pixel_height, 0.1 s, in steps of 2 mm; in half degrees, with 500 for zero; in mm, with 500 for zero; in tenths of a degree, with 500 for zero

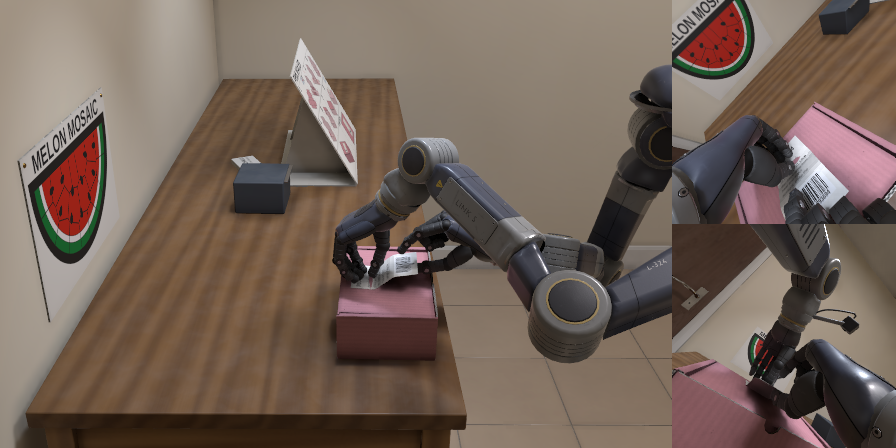R 115 567 1090, -88 47 4, -47 -88 2, 11, tips 17 28 124, 16 64 125, 7 44 67, -10 42 59, -22 40 54. L 45 593 1097, 8 100 5, 93 -5 -36, 3, tips 15 -36 124, 21 -55 125, 4 -55 124, -13 -57 122, -27 -60 109. Base. Camera 1464, 0 42 91, 100 1 0

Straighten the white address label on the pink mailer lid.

R414256448500500498511t498491501i499503500m500500504r500499504l501499504 L366273431499500498506t500500500i501494502m500493504l500500500 B500500500
